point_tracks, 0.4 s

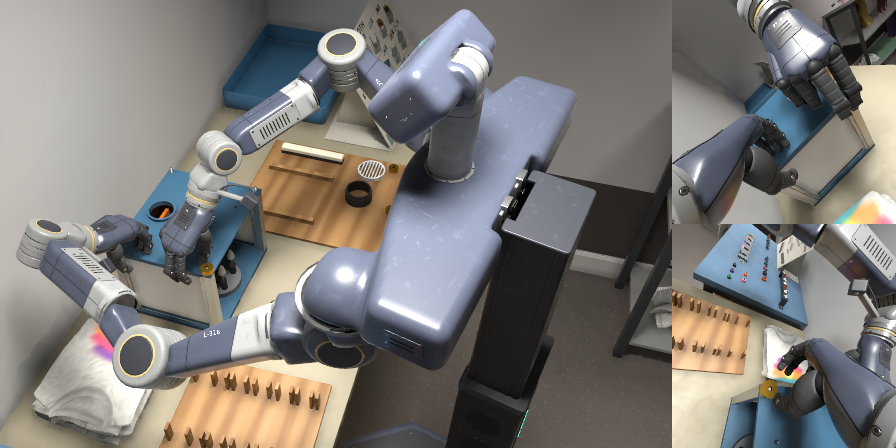R -270 86 1363, 0 69 72, -64 56 -53, 32, tips 11 24 124, 23 72 125, 6 72 125, -10 40 66, -21 39 60. L -390 66 1395, 12 54 84, -53 74 -40, 34, tips 15 -22 124, 21 -71 125, 4 -71 125, -12 -72 121, -27 -73 109. Base. Camera 2055, 0 -69 -72
0: (183.8, 224.4, 1.277)
1: (203.8, 259.8, 1.377)
2: (183.4, 276.0, 1.349)
3: (0.011, 0.024, 0.124)
4: (0.023, 0.072, 0.125)
5: (0.006, 0.072, 0.125)
6: (-0.010, 0.040, 0.066)
7: (-0.021, 0.039, 0.060)
10: (112.3, 223.8, 1.294)
11: (126.4, 267.3, 1.384)
12: (144.3, 246.2, 1.405)
13: (0.015, -0.022, 0.124)
14: (0.021, -0.071, 0.125)
15: (0.004, -0.071, 0.125)
16: (-0.012, -0.072, 0.121)
17: (-0.027, -0.073, 0.109)
base: (0.000, 0.000, 0.000)

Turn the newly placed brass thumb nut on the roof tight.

0: (192.9, 230.1, 1.268)
1: (213.6, 264.5, 1.369)
2: (191.0, 282.8, 1.338)
3: (0.017, 0.018, 0.125)
10: (113.6, 226.1, 1.300)
11: (127.1, 270.1, 1.388)
12: (144.9, 249.5, 1.411)
15: (0.004, -0.071, 0.127)
